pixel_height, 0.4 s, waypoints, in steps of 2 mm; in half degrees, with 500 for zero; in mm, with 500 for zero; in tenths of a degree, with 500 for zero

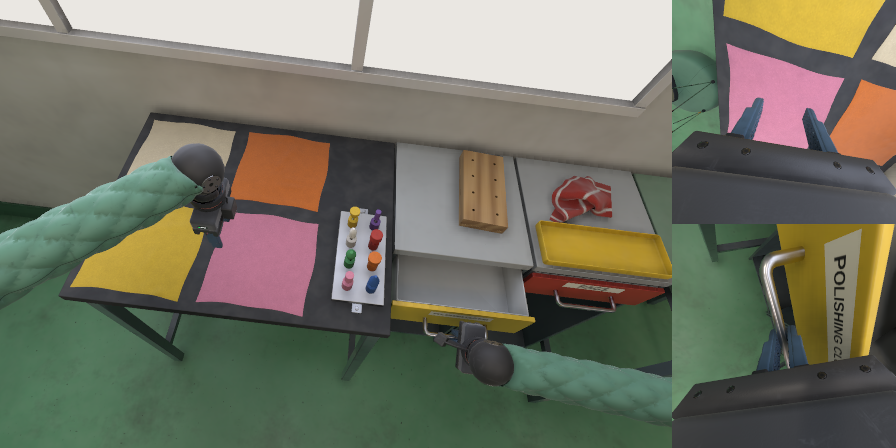R 387 963 243, 4 88 47, 8 -47 88, 12. L -199 728 406, 0 100 -1, 9 1 100, 56. Base. Camera 1709, 6 86 51, 100 -7 0

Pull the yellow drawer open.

R456341373500500500496 L220229491 B500500500
